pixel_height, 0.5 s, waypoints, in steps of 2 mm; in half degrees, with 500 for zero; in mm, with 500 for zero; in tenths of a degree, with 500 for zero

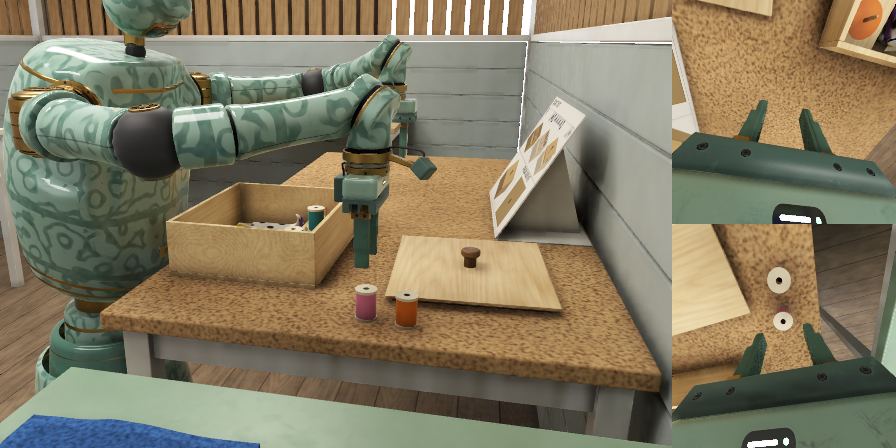R 44 297 841, 0 100 -1, -24 -1 -97, 52. L 118 240 1334, 0 100 0, -97 0 25, 46. Base. Camera 1202, 0 29 96, 100 0 0

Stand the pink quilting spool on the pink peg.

R365297417500500499500 L388153481 B500500500
